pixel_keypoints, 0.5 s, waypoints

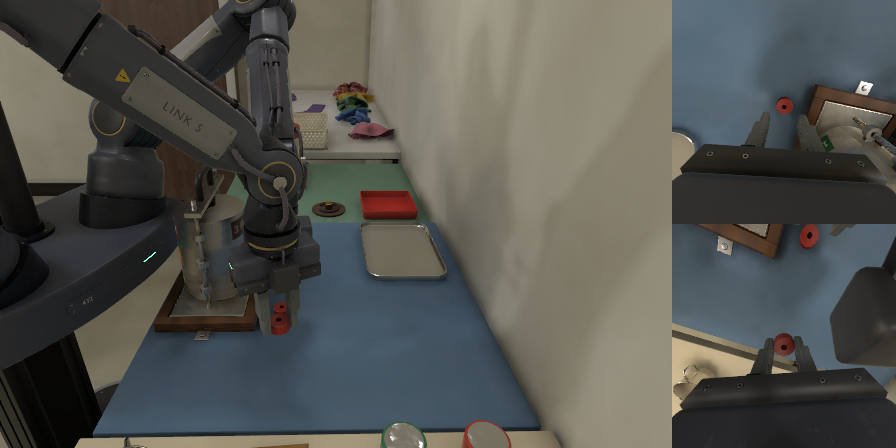R -80 135 598, 0 89 45, 89 -20 41, 28. L -98 105 758, -1 89 46, -99 6 -15, 40. Base. Camera 502, 1 -89 -45

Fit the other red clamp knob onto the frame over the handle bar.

R435532498433646506447639489 L442537529428624526461620526 B500500500
